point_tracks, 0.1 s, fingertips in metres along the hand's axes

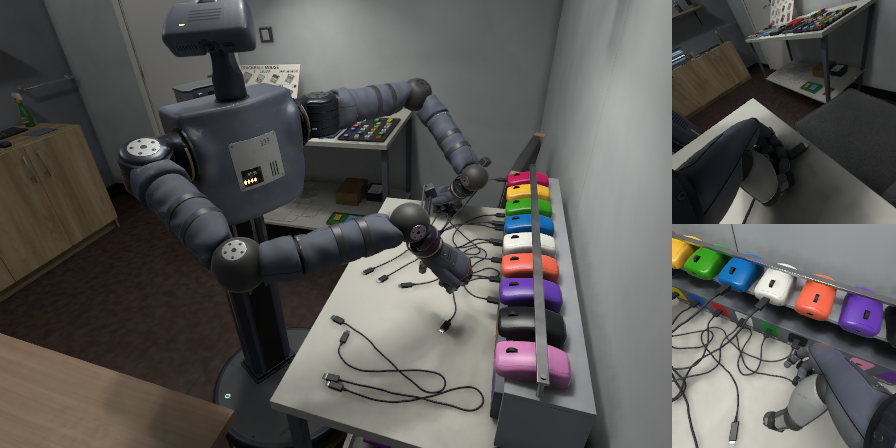R 236 114 903, 0 50 86, 94 30 -17, 50, tips 15 2 124, 15 91 125, 6 43 74, -10 40 66, -21 39 59. L 364 -39 1329, 25 68 69, 73 33 -60, 0, tips 19 -38 105, 19 -54 107, 6 -44 74, -10 -40 65, -22 -39 59. Base. Camera 672, -8 -86 -51
0: (456.3, 250.7, 0.799)
1: (426.7, 269.8, 0.909)
2: (457.8, 280.0, 0.897)
3 thumb: (0.015, 0.002, 0.124)
4 index: (0.015, 0.091, 0.125)
5 middle: (0.006, 0.043, 0.074)
6 ring: (-0.010, 0.040, 0.066)
7 little: (-0.021, 0.039, 0.059)
10: (444.3, 183.3, 1.247)
11: (449.7, 211.9, 1.323)
12: (444.2, 209.9, 1.335)
13 thumb: (0.019, -0.038, 0.105)
14 index: (0.019, -0.054, 0.107)
15 middle: (0.006, -0.044, 0.074)
16 ring: (-0.010, -0.040, 0.065)
17 little: (-0.022, -0.039, 0.059)
base: (0.000, 0.000, 0.000)

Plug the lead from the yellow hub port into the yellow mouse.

0: (457.1, 250.6, 0.800)
1: (427.3, 269.8, 0.909)
2: (458.4, 279.9, 0.898)
3 thumb: (0.015, 0.003, 0.124)
4 index: (0.015, 0.090, 0.125)
6 ring: (-0.010, 0.040, 0.067)
10: (444.3, 184.8, 1.251)
11: (449.6, 213.2, 1.328)
12: (444.1, 211.3, 1.340)
13 thumb: (0.020, -0.053, 0.096)
14 index: (0.022, -0.038, 0.096)
15 middle: (0.006, -0.044, 0.071)
16 ring: (-0.010, -0.040, 0.063)
17 little: (-0.021, -0.040, 0.057)
